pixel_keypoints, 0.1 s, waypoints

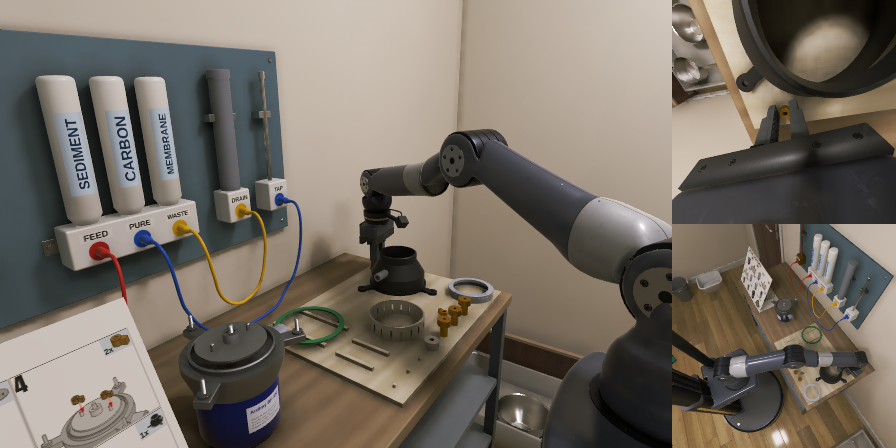R 111 108 1109, 4 95 30, -53 27 -80, 17. Base. Camera 457, -4 -96 -29

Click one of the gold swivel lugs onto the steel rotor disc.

R540495501541557494538561507 B500500500
